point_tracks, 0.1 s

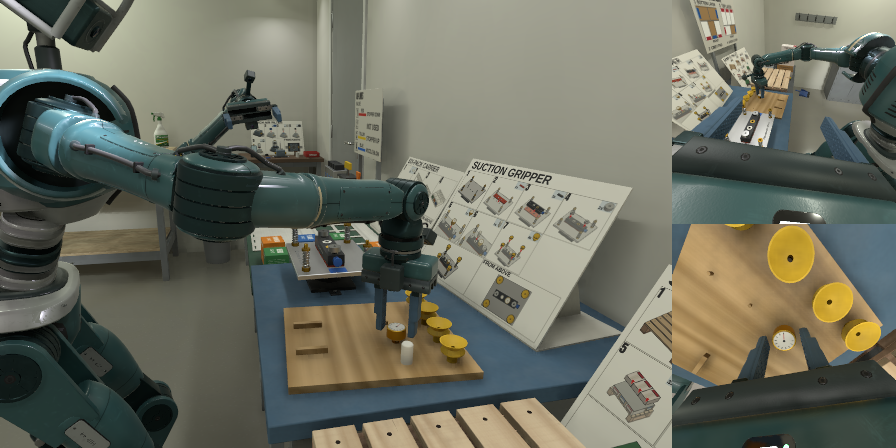R 99 165 721, -1 97 26, 89 13 -43, 43. L -201 -255 1090, 30 45 -84, -95 20 -23, 110. Base. Camera 386, 1 -97 -26
0: (399.3, 254.2, 0.690)
1: (377.5, 319.8, 0.735)
2: (414.4, 328.5, 0.707)
10: (247.0, 108.1, 1.191)
11: (226.9, 123.4, 1.075)
12: (279.4, 115.6, 1.105)
base: (0.000, 0.000, 0.000)

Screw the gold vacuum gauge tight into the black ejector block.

0: (399.3, 254.2, 0.690)
1: (382.6, 321.0, 0.731)
2: (408.9, 327.3, 0.711)
10: (247.1, 108.2, 1.191)
11: (226.9, 123.4, 1.075)
12: (279.5, 115.7, 1.105)
